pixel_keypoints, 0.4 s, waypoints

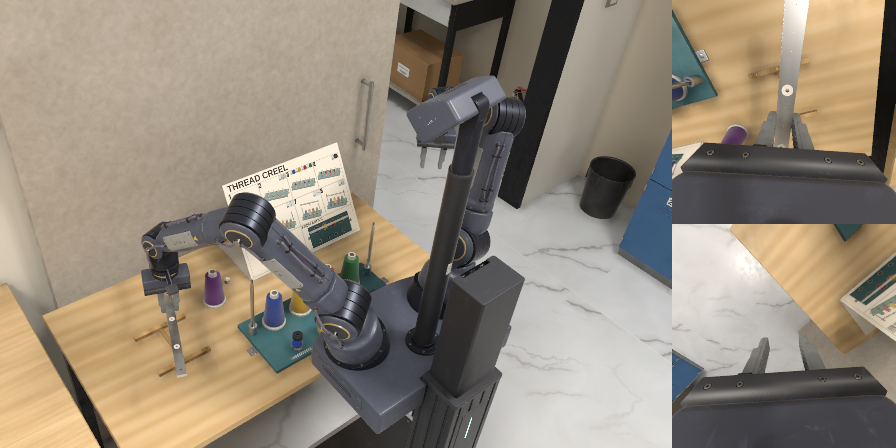R 291 -184 2046, -6 76 64, -100 -6 -2, 43. L -420 208 1695, -7 76 64, -95 15 -28, 21. Base. Camera 1436, 7 -76 -64

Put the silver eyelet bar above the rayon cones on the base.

R600359500604410500583408500 L378517501375569504386571497 B500500500
